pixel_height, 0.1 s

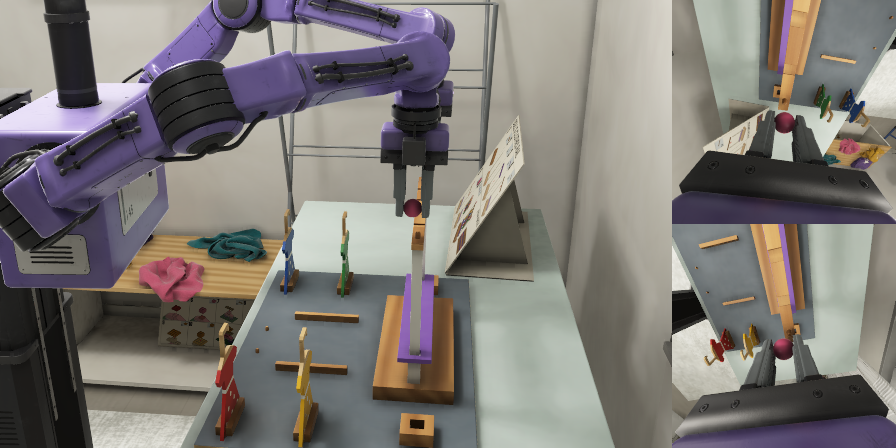R 108 400 1053, -1 100 0, 99 1 -13, 27. L 153 390 1325, 3 98 17, -99 0 17, 27. Base. Camera 740, -1 37 93, 100 1 0

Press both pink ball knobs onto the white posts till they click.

R417218320500500499473 L423162324500496499473 B500500500
